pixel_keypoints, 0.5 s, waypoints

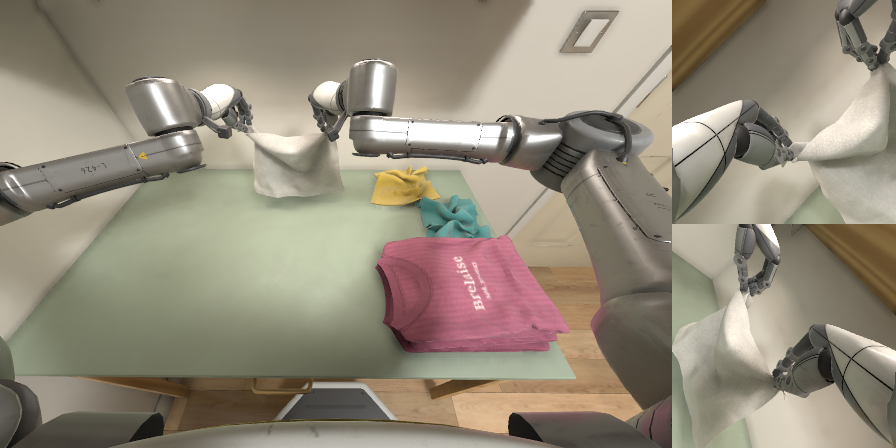R -23 -250 601, 1 19 98, -67 -73 15, 0, tips 17 44 135, 25 56 136, 3 54 135, -11 51 131. L -239 -250 602, 0 19 98, -26 95 -18, 0, tips 18 -49 134, 24 -67 134, 7 -63 137, -11 -60 131. Base. Head 0 49. Camera 1327, 0 -66 -76

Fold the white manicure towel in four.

R487302500t505536481i495478490m502489494r500501500 L384302500t504468482i498516494m499515493r500499500 B500500500 E499500
